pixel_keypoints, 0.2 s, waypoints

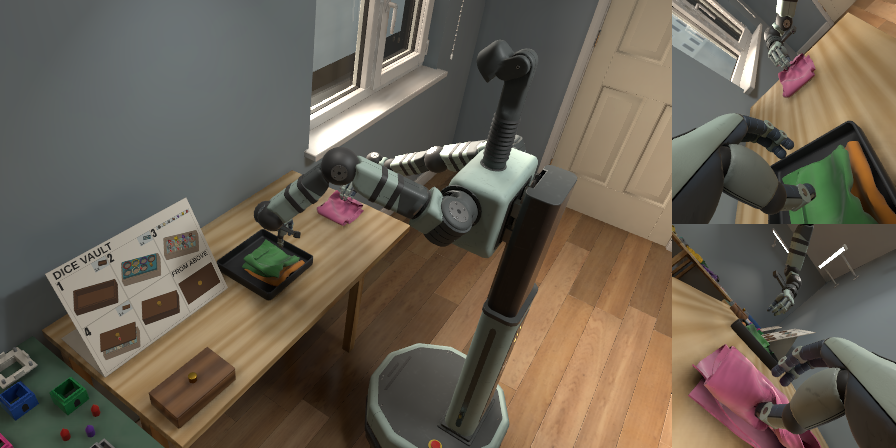R 38 -92 1988, -45 89 2, -40 -18 -90, 30, tips 13 18 105, 20 60 106, 5 60 105, -8 34 55. L -154 42 1631, -6 73 68, -26 65 -71, 40, tips 13 -13 104, 20 -66 105, 5 -66 105, -9 -33 55. Base. Camera 1194, 8 -78 -62

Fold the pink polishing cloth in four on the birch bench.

R524417499513463503507459498t500500500i500500500m500500500r500500500 L447474500443531498451508502t500500500i500500500m500501500r500500500
